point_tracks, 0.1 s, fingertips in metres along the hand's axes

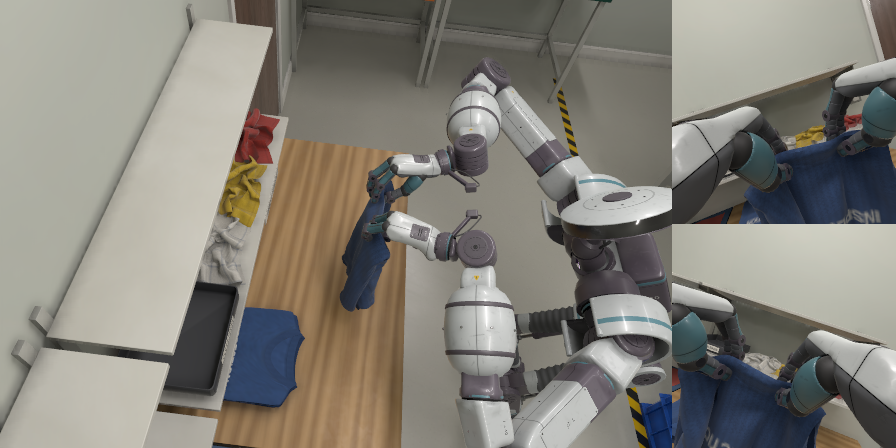R 111 -67 1283, -62 64 46, -78 -43 -45, 2, tips 22 47 152, 30 68 154, 5 70 154. L 98 23 1219, -55 14 82, 78 43 45, 1, tips 23 -49 152, 29 -71 154, 6 -70 154. Base. Camera 2194, 7 -58 -81
0: (410.7, 164.2, 1.228)
1: (381.4, 198.6, 1.288)
2: (375.1, 194.7, 1.278)
3 thumb: (0.022, 0.047, 0.152)
4 index: (0.030, 0.068, 0.154)
5 middle: (0.005, 0.070, 0.154)
10: (408.4, 225.7, 1.120)
11: (378.7, 234.4, 1.223)
12: (372.1, 230.7, 1.214)
13 thumb: (0.023, -0.049, 0.152)
14 index: (0.029, -0.071, 0.154)
15 middle: (0.006, -0.070, 0.154)
base: (0.000, 0.000, 0.000)

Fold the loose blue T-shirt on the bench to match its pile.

0: (411.1, 164.0, 1.228)
1: (381.5, 198.2, 1.287)
2: (375.7, 194.6, 1.278)
3 thumb: (0.024, 0.068, 0.144)
4 index: (0.029, 0.056, 0.148)
5 middle: (0.006, 0.064, 0.151)
10: (408.9, 225.4, 1.119)
11: (378.8, 234.1, 1.223)
12: (372.7, 230.6, 1.214)
13 thumb: (0.024, -0.069, 0.144)
14 index: (0.029, -0.055, 0.148)
15 middle: (0.006, -0.064, 0.150)
base: (-0.015, -0.035, 0.000)
